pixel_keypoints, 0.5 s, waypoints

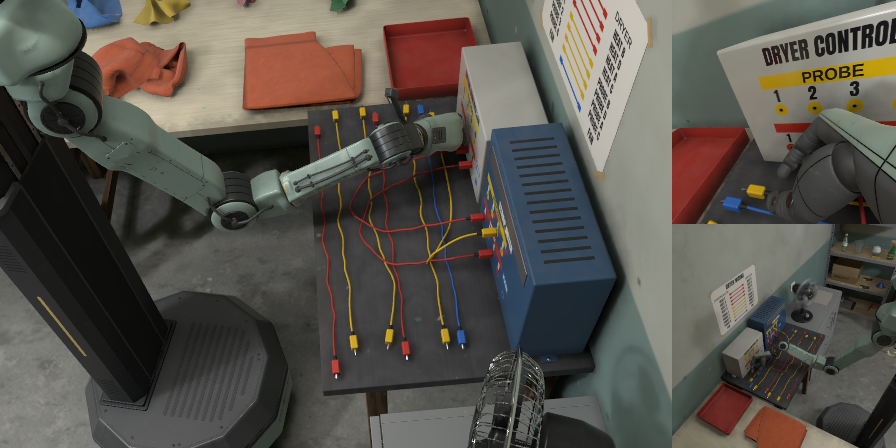R 227 -230 1622, -1 -19 98, 100 -6 0, 8, tips 19 37 149, 21 76 150, 8 52 89, -13 48 79. Base. Camera 1222, -7 -59 -80

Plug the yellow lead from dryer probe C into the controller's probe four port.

R605350506592346506601345506t500500500i500500500m500500500r500500500 B500500500
